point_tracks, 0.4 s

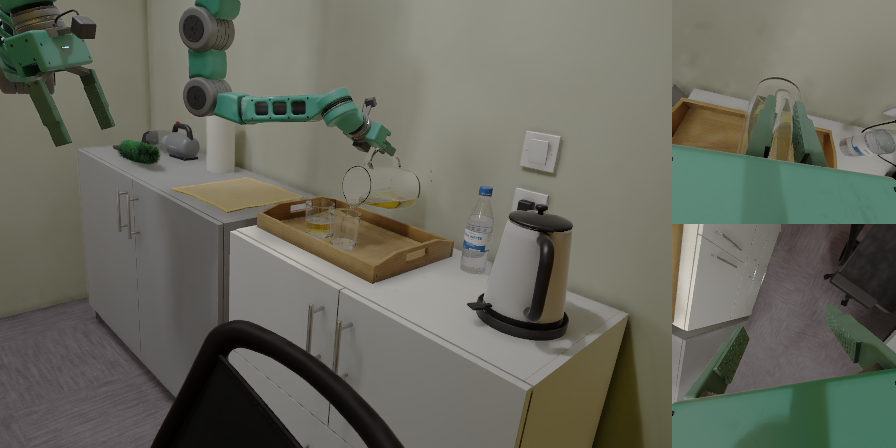R -379 -145 790, 26 91 33, -15 38 -91, 104. L 144 -193 1412, 59 33 74, 69 28 -67, 21. Base. Camera 499, 7 -95 -31
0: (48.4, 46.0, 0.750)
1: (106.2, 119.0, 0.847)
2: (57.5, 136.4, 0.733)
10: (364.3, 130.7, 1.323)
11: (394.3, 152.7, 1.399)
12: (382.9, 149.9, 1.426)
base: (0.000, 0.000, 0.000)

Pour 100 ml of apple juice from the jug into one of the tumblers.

0: (48.8, 46.0, 0.750)
1: (106.6, 119.0, 0.847)
2: (58.0, 136.3, 0.733)
10: (364.2, 130.4, 1.322)
11: (391.7, 151.0, 1.404)
12: (386.0, 149.6, 1.417)
